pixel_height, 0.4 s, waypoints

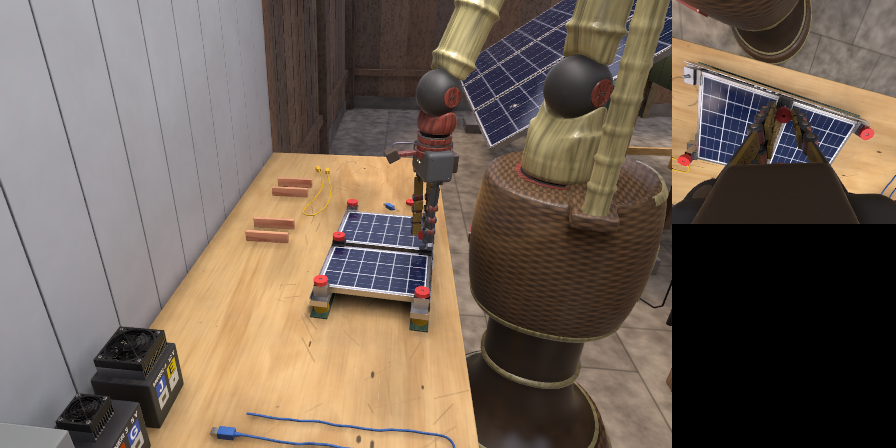R 180 479 862, -1 100 0, 16 0 -99, 24. Base. Camera 584, 0 47 88, 100 1 0

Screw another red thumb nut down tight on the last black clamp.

R426229105500494499490 B500500500
